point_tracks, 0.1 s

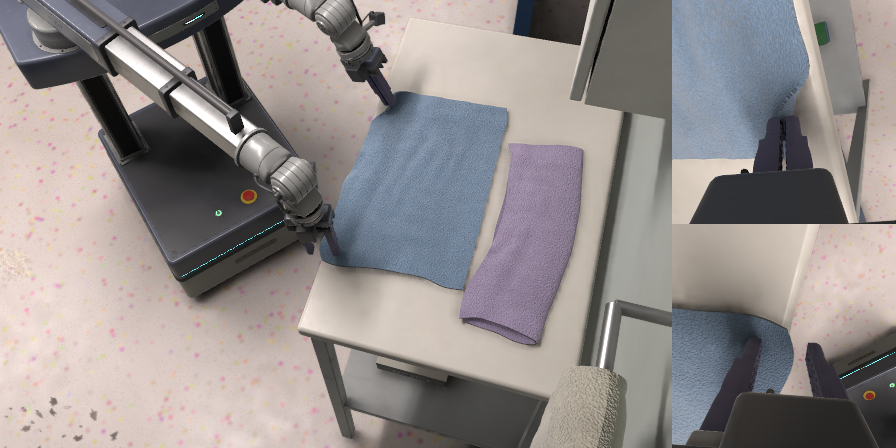R -25 47 1470, 18 50 85, -97 -4 24, 38. L 110 -261 1611, 46 55 70, -75 -17 64, 3. Camera 2105, -9 -50 -86
0: (308.3, 215.9, 1.369)
1: (336.4, 248.5, 1.463)
2: (307.0, 246.9, 1.477)
10: (362.1, 58.6, 1.527)
11: (383.1, 98.1, 1.618)
12: (391.7, 98.8, 1.603)

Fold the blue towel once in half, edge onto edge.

0: (308.0, 215.7, 1.369)
1: (331.5, 248.2, 1.466)
2: (311.9, 247.1, 1.475)
10: (362.1, 58.7, 1.527)
11: (383.6, 98.2, 1.617)
12: (391.2, 98.8, 1.604)
